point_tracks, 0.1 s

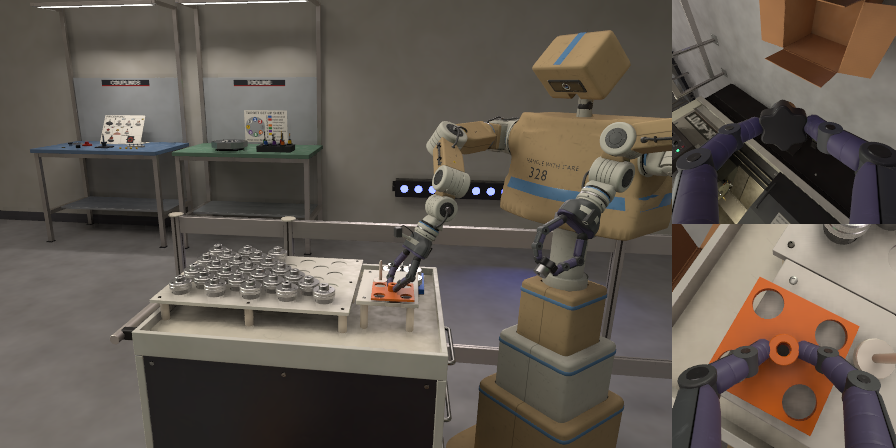R 152 159 1302, -51 86 6, -32 -26 91, 18, tips 0 -18 145, 0 16 146. L 434 78 1012, -62 77 -13, 76 63 15, 33, tips 0 25 145, 0 -25 146. Base. Camera 623, 0 -96 -27
0: (417.0, 244.5, 1.294)
1: (396.1, 286.1, 1.284)
2: (390.0, 280.8, 1.319)
3: (0.000, -0.018, 0.145)
4: (0.000, 0.016, 0.146)
10: (580.1, 215.5, 1.028)
11: (556.3, 268.9, 1.016)
12: (538.4, 252.9, 1.008)
13: (0.000, 0.025, 0.145)
14: (0.000, -0.025, 0.146)
base: (0.000, 0.000, 0.000)

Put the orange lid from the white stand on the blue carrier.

0: (417.8, 231.0, 1.288)
1: (395.5, 271.7, 1.285)
2: (391.8, 268.7, 1.306)
3: (0.000, 0.005, 0.135)
4: (0.000, -0.015, 0.129)
10: (580.2, 215.4, 1.028)
11: (553.9, 266.5, 1.015)
12: (541.0, 255.0, 1.009)
13: (0.000, 0.001, 0.136)
14: (0.000, 0.009, 0.131)
